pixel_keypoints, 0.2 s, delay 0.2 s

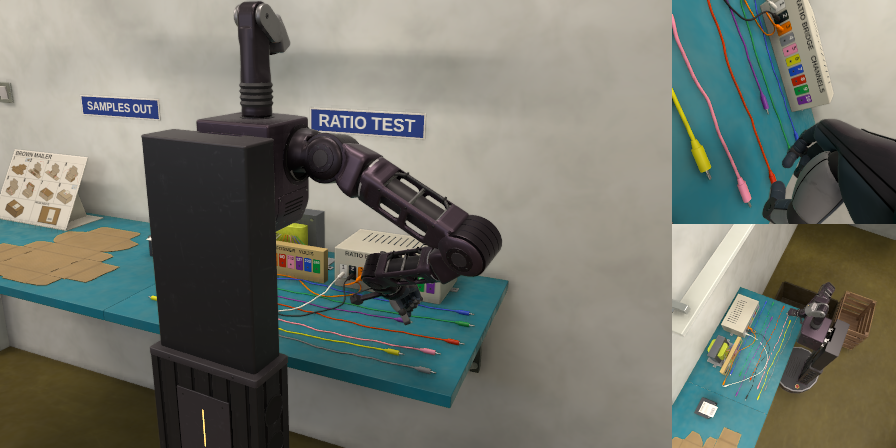R 175 224 1406, 45 86 23, 18 -33 93, 9, tips 15 24 90, 15 55 92, 5 36 62, -8 34 56, -18 33 50. Base. Camera 724, 0 -95 -30

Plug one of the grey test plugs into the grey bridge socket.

R559618478583693461586682465t500500500i500500499m500500500r500500500l500500500
